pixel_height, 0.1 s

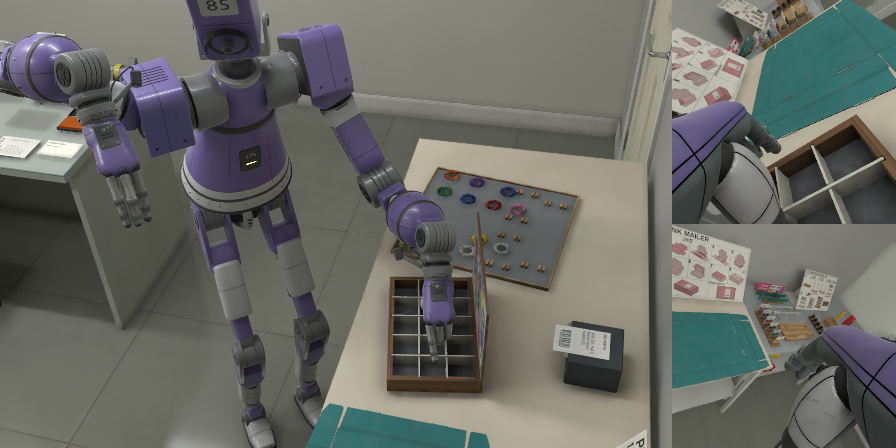R -389 826 1081, 0 100 0, 43 0 -90, 96, tips 15 -12 123, 21 106 124, 4 106 125, -13 107 122. L 133 1314 1170, 0 100 -10, 0 10 100, 62, tips 16 5 124, 15 -101 125, 6 -44 74, -10 -40 66. Base. Camera 1397, -4 64 77, 100 6 0

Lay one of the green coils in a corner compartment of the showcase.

R133196572 L433327084500500500484t500487500i500510500m500500501r500500500
